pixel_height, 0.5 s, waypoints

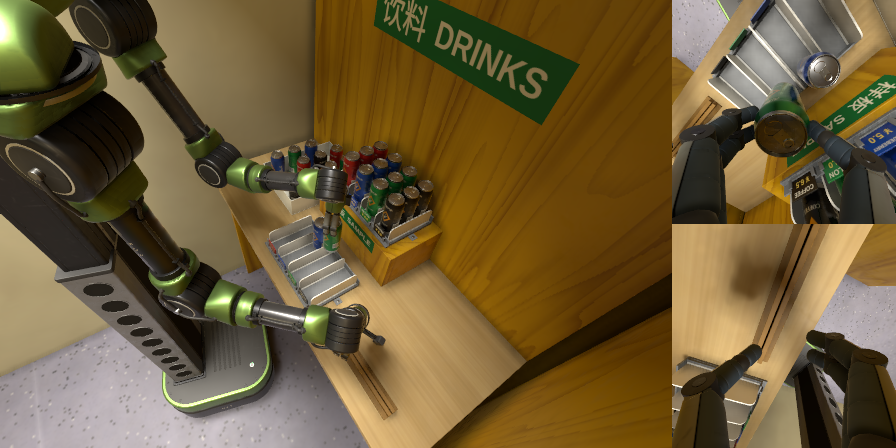R 92 880 323, 0 100 -1, -48 -1 -88, 49, tips 0 -33 145, 12 32 146, -12 33 146. L 44 777 647, 0 100 0, 28 0 96, 49, tips 0 32 145, 12 -34 147, -12 -33 147. Base. Camera 1010, 5 77 64, 100 -6 0

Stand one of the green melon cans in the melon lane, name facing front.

R348340130500500500501t500500500i500500500m500500500 L332235171500496500485t500480494i500517496m500517496 B500500500
